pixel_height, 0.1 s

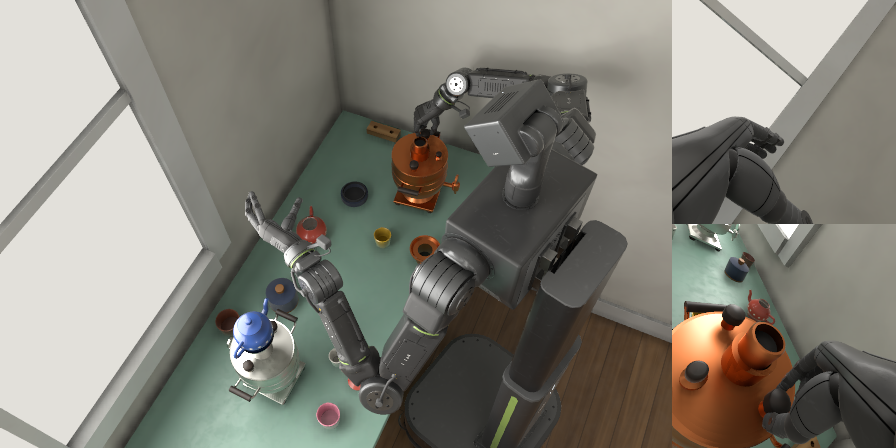R 127 1515 1267, -2 100 -1, -98 -2 -18, 13, tips 12 21 104, 14 55 105, 5 37 59, -8 33 53, -18 33 48. L -227 1109 775, -2 -2 100, 96 30 2, 81, tips 13 10 103, 18 -89 104, 3 -90 105, -11 -90 102, -24 -88 86. Base. Camera 1748, -8 84 54, 100 9 0

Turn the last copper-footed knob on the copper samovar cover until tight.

R424132234500500500506t500496500i500505500m500500500r500500499l500500500 L274199639 B500500500
